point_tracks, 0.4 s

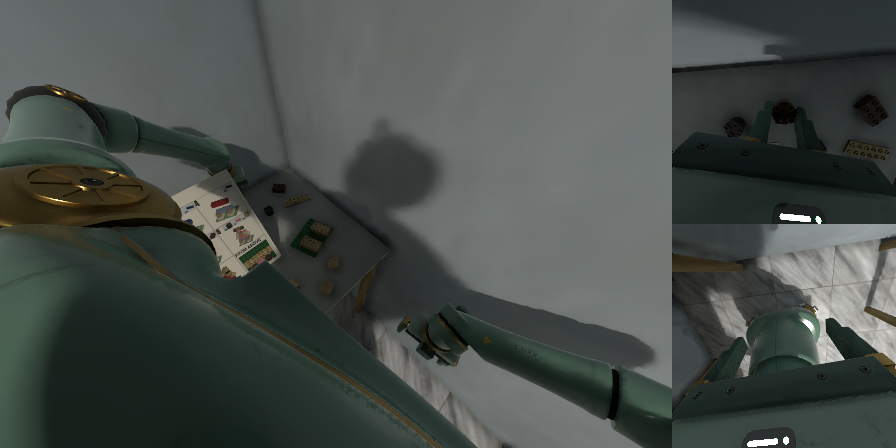R 227 323 604, 0 58 81, 77 52 -37, 110. L -351 -97 791, -8 45 89, 90 -36 26, 30. Base. Head 40 54. Camera 1404, 0 -58 -81
0: (435.4, 335.1, 0.507)
1: (398.2, 326.0, 0.629)
2: (441.8, 361.0, 0.580)
10: (222.9, 173.7, 0.684)
11: (242.6, 193.2, 0.797)
12: (228.1, 197.9, 0.784)
base: (0.000, 0.000, 0.000)
head: (0.699, 0.951)

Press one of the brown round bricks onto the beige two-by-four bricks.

0: (435.6, 334.8, 0.507)
1: (398.3, 325.8, 0.629)
2: (441.9, 360.7, 0.581)
10: (256.2, 163.6, 0.688)
11: (266.3, 185.7, 0.798)
12: (260.9, 187.9, 0.792)
head: (0.698, 0.951)
